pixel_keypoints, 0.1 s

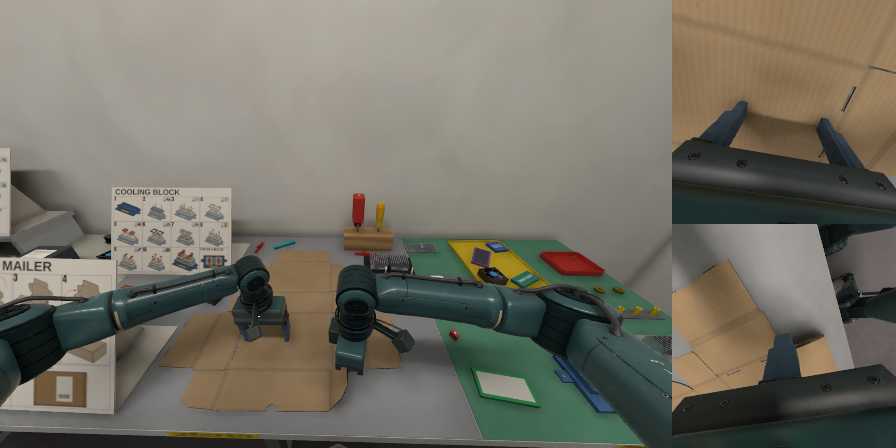R 34 283 455, 1 86 50, -22 49 -84, 0. L -175 283 569, 0 86 51, -100 0 1, 90. Base. Camera 544, 0 -87 -50

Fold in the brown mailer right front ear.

R499646500500696500498710500 L423623515412669513451669513 B500500500
